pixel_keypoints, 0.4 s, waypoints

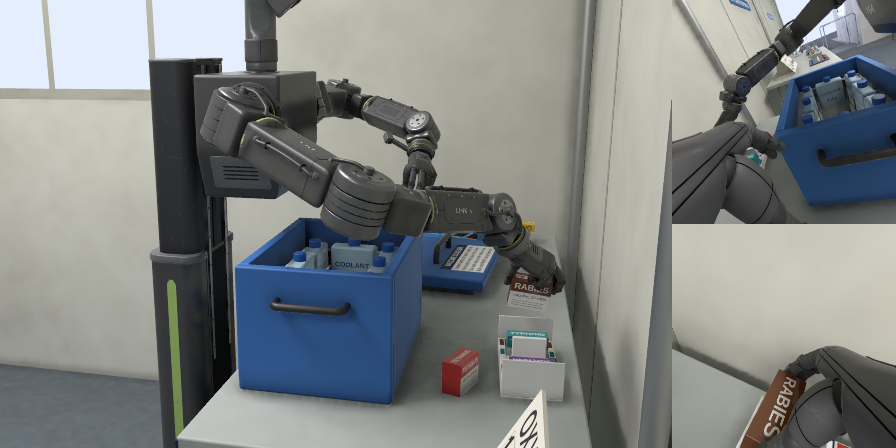R 366 111 1397, 2 71 70, 98 13 -16, 72, tips 13 -4 105, 20 81 105, 5 80 106, -9 36 47, -18 35 43. L 158 -57 1676, -30 95 -2, -17 -4 99, 81, tips 13 11 103, 20 -89 104, 5 -89 105, -8 -34 55, -18 -33 50. Base. Camera 580, 0 -97 -23

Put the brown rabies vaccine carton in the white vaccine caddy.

R702556509671614508712622510t500510502i500496501m500491500r500499500l500500500 L584441512562515512574518513t500500500i500501500m499500500r500500500l500500500 B500500500
